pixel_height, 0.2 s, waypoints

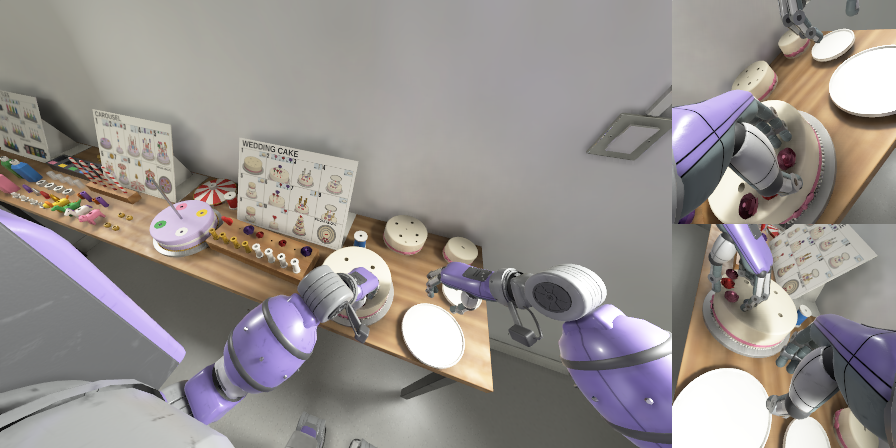R 247 498 214, 0 100 0, -64 0 77, 38, tips 15 21 124, 24 73 125, 6 73 125, -10 40 66. L 63 545 230, 0 100 0, -67 0 -74, 44, tips 15 -17 124, 24 -76 125, 6 -76 126, -10 -41 64. Base. Head 20 48. Camera 635, 0 74 67, 100 0 0

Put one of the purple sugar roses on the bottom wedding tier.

R443299138501501500501t500499500i500500500m500500500r500500500 L360300093500500500501t500500500i500500500m501500500r500500502 B500500500 E497499
